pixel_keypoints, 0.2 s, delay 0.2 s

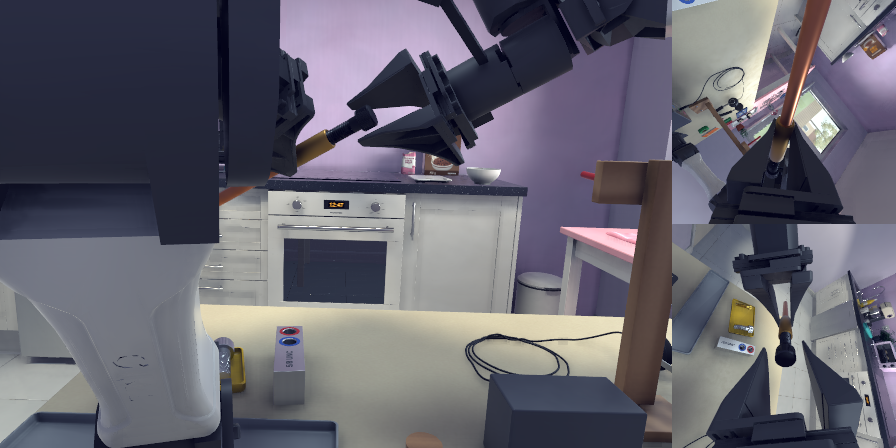R 29 -108 475, -83 40 38, -22 -87 43, 46. L -57 -70 514, 65 29 70, -15 -85 50, 21. Camera 288, 3 -98 -19

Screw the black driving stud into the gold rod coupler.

R646256500550390528523310467 L356331500448389495450422505
